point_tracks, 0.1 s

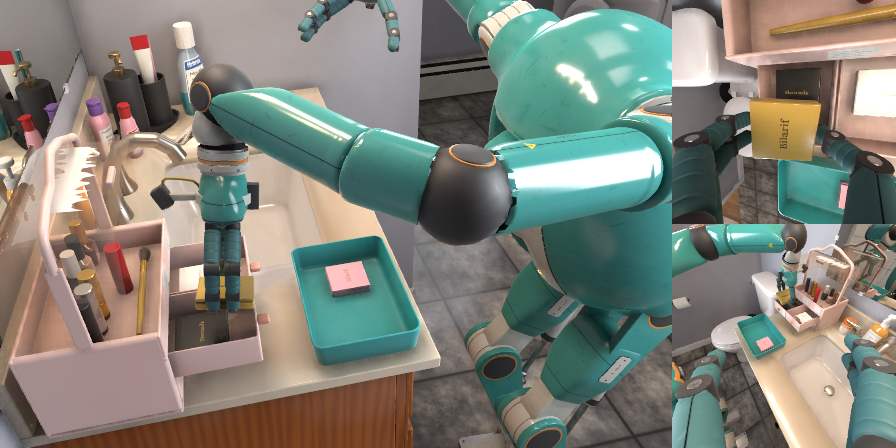R 21 -302 973, -31 88 -36, -94 -23 24, 126, tips 0 -75 146, 12 74 147, -12 74 147. L -139 78 758, -4 96 29, -13 -29 95, 65, tips 0 41 146, 12 -41 147, -12 -41 147. Camera 642, -5 -81 -59
0: (369.7, -20.4, 1.016)
1: (392.3, 42.0, 0.955)
2: (305.9, 27.8, 0.990)
3: (0.000, -0.075, 0.146)
4: (0.012, 0.074, 0.147)
5: (-0.012, 0.074, 0.147)
10: (222.6, 192.0, 0.724)
11: (225.2, 272.6, 0.799)
12: (222.2, 299.2, 0.718)
13: (0.000, 0.041, 0.146)
14: (0.012, -0.041, 0.147)
15: (-0.012, -0.041, 0.147)

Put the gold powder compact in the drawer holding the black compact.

0: (369.8, -20.3, 1.016)
1: (392.4, 42.0, 0.955)
2: (306.0, 27.8, 0.990)
10: (208.1, 194.8, 0.723)
11: (211.2, 278.2, 0.789)
12: (212.0, 299.6, 0.723)
13: (0.000, 0.032, 0.144)
14: (0.012, -0.034, 0.146)
15: (-0.012, -0.034, 0.146)
